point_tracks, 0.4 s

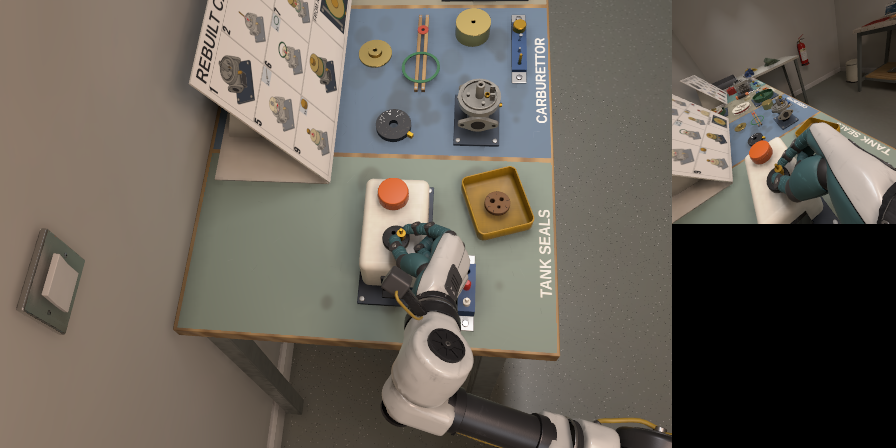R 93 17 934, -45 -32 83, 77 -61 18, 2, tips 16 34 125, 16 59 126, 7 44 67, -10 42 59, -21 41 54. Base. Camera 1815, -12 -42 -90
0: (456.3, 269.0, 0.834)
1: (397.2, 240.5, 0.932)
2: (409.4, 230.6, 0.936)
3: (0.016, 0.034, 0.125)
4: (0.016, 0.059, 0.126)
5: (0.007, 0.044, 0.067)
6: (-0.010, 0.042, 0.059)
7: (-0.021, 0.041, 0.054)
base: (0.000, 0.000, 0.000)

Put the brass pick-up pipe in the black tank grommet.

0: (456.3, 268.9, 0.834)
1: (395.3, 242.0, 0.931)
2: (411.4, 228.9, 0.937)
3: (0.016, 0.029, 0.125)
4: (0.015, 0.064, 0.126)
5: (0.007, 0.044, 0.069)
6: (-0.010, 0.042, 0.061)
7: (-0.021, 0.040, 0.056)
